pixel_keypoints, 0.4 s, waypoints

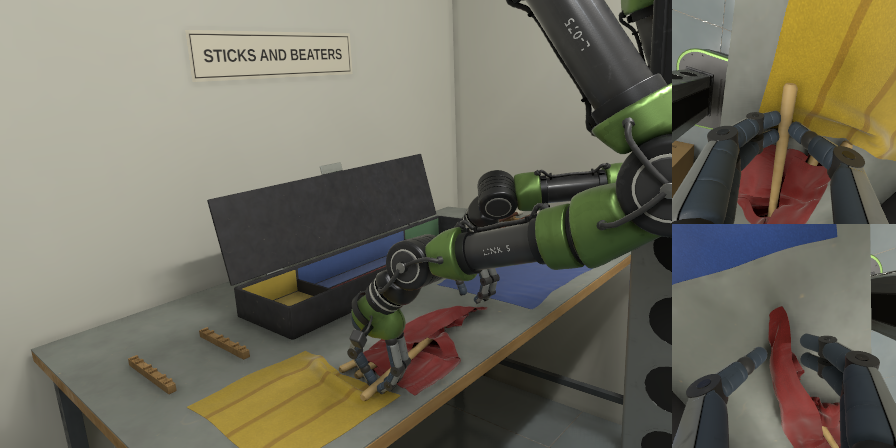R 297 148 1164, 8 97 23, 53 16 -83, 36, tips 0 -27 145, 12 26 147, -12 25 146. L 71 258 890, 4 95 31, -84 -14 53, 8, tips 0 13 145, 12 -11 147, -12 -12 147. Base. Camera 1295, -8 -97 -24

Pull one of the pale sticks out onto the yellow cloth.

R633545511626618509643628514t500500500i500499500m500500500 L540633500536726498547732502t500486494i500511496m500514494 B500500500
